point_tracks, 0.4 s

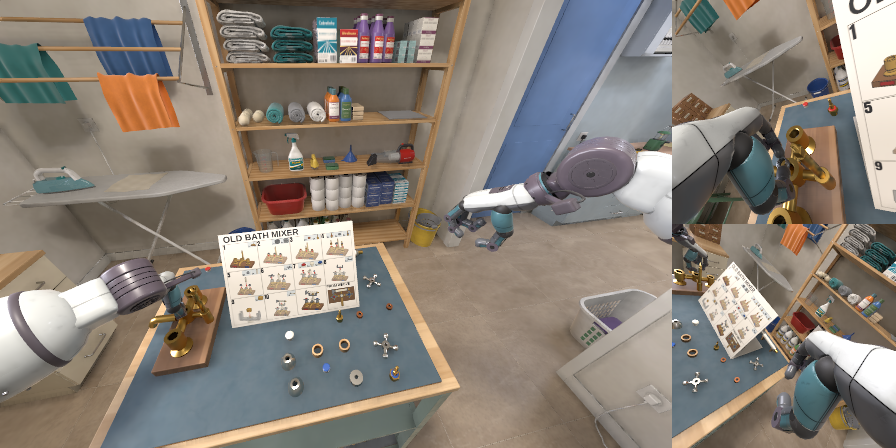R 328 42 554, 0 81 59, -65 -45 62, 14, tips 24 35 133, 26 83 135, 9 55 93. L -455 242 653, 1 81 59, 66 44 -61, 7, tips 24 -39 133, 26 -76 135, 9 -56 78. Base. Camera 705, 0 -81 -59
0: (487.2, 197.4, 0.483)
1: (474.8, 243.3, 0.544)
2: (461.0, 236.5, 0.565)
3: (0.024, 0.035, 0.133)
4: (0.026, 0.083, 0.135)
5: (0.009, 0.055, 0.093)
10: (159.7, 278.8, 0.583)
11: (179.9, 309.2, 0.645)
12: (177.7, 303.1, 0.661)
13: (0.024, -0.039, 0.133)
14: (0.026, -0.076, 0.135)
15: (0.009, -0.056, 0.078)
base: (0.000, 0.000, 0.000)

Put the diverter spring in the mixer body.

0: (487.4, 197.5, 0.483)
1: (474.9, 243.5, 0.544)
2: (461.0, 236.6, 0.565)
3: (0.024, 0.034, 0.133)
5: (0.009, 0.055, 0.092)
10: (159.6, 280.9, 0.585)
11: (179.4, 310.3, 0.649)
12: (177.8, 305.7, 0.662)
13: (0.025, -0.044, 0.131)
14: (0.027, -0.071, 0.133)
